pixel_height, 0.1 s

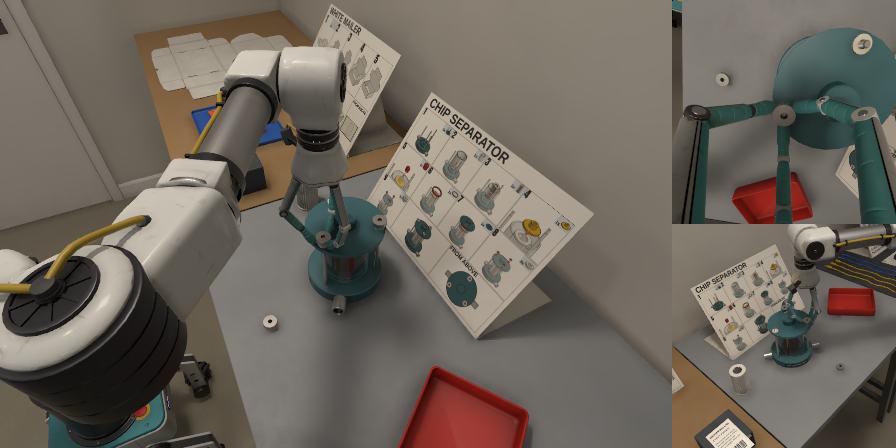R -29 535 485, 0 100 0, 99 0 17, 22, tips 0 -18 198, 15 9 199, -15 8 199. Base. Camera 705, -1 72 70, 100 1 0

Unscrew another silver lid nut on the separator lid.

R322236171500417500485t500516495i481488491m523489491 B500500500
